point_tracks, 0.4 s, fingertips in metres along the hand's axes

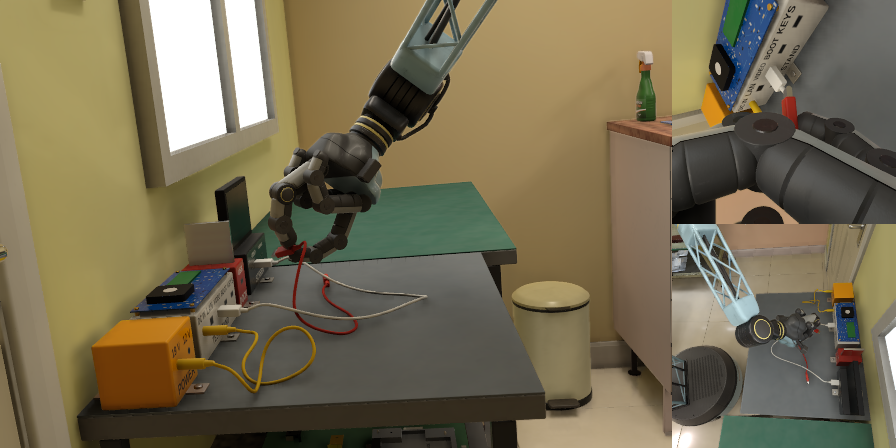R -63 26 980, -59 79 -17, 65 59 48, 3, tips 0 -8 163, 30 -54 60, 0 18 174, -30 -55 59. Camera 1126, -10 -98 -20
0: (340.7, 174.1, 1.000)
1: (283.6, 237.4, 0.974)
2: (294.9, 247.0, 0.985)
3 thumb: (0.000, -0.008, 0.163)
4 index: (0.030, -0.054, 0.060)
5 middle: (0.000, 0.018, 0.174)
6 ring: (-0.030, -0.055, 0.059)

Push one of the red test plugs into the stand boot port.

0: (337.6, 202.4, 1.029)
1: (276.9, 249.9, 0.971)
2: (284.1, 261.1, 0.980)
3 thumb: (0.000, -0.003, 0.160)
4 index: (0.030, -0.053, 0.060)
5 middle: (0.000, 0.007, 0.169)
6 ring: (-0.030, -0.054, 0.058)
